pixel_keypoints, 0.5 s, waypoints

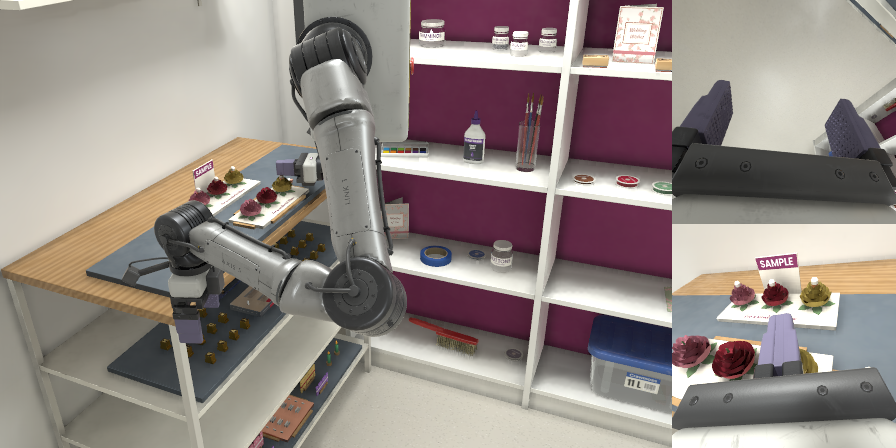R -151 -155 1767, -99 -1 13, 12 -44 89, 0. L -235 161 1108, 4 89 45, 10 -45 89, 94. Base. Camera 742, -4 -89 -45

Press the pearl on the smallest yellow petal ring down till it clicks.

R488406494444412493448404504 L354548498373610499354667498 B500500500
